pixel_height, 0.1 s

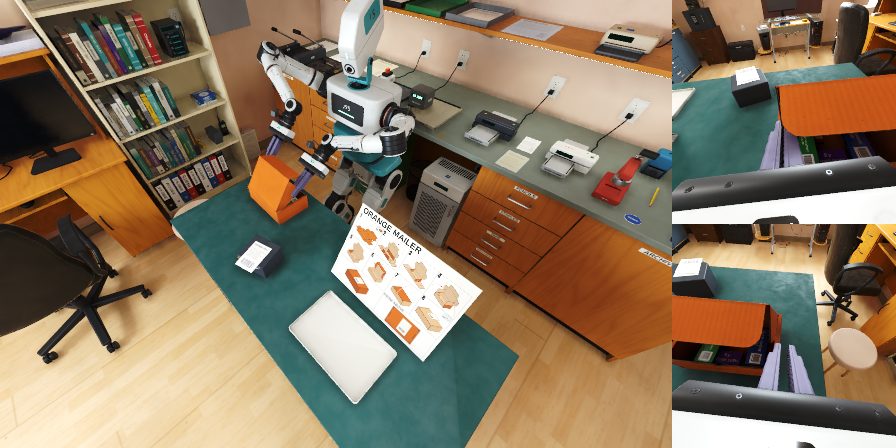R -327 789 1050, -50 70 -51, -66 7 75, 12. L -193 807 846, -61 53 -58, -70 -3 71, 2. Base. Camera 920, -1 77 64, 100 2 0

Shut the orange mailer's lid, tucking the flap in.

R262155157510497485497 L292192113500500500498 B500500500
